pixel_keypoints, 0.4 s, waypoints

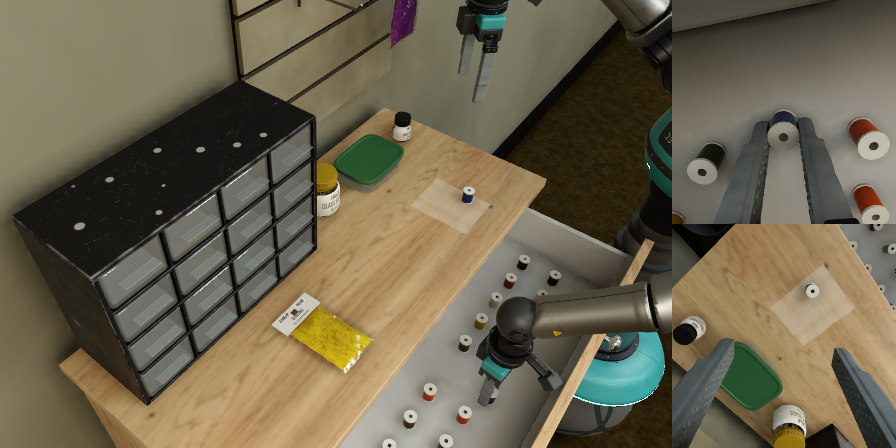R 240 -254 1038, -2 70 72, 13 71 -69, 80. L 273 303 1043, -2 70 72, -68 52 -52, 22. Camera 972, 2 -70 -72

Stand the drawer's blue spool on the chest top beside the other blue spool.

R647188500 L666691493646755495657734493
